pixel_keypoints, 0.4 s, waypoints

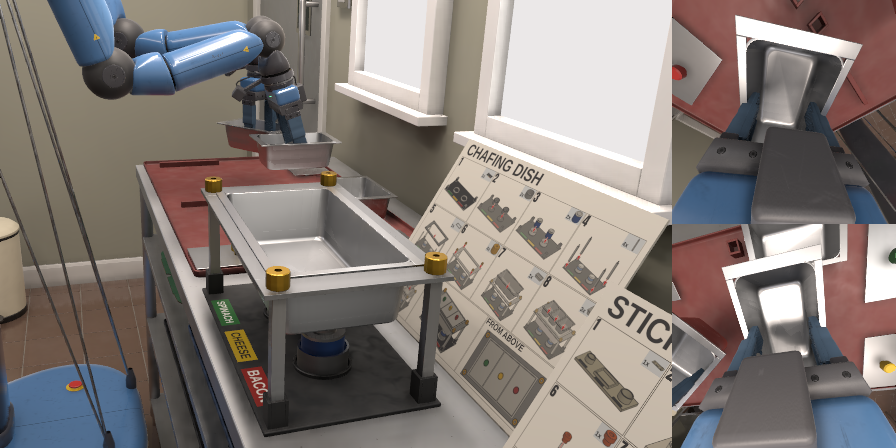R -89 -182 1528, 23 88 42, 35 33 -88, 67. L -183 -230 1694, -5 95 32, -55 25 -80, 66. Base. Camera 490, 4 -95 -32

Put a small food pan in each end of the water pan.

R441281429451358435463374427 L423264443415349437431340450 B500500500
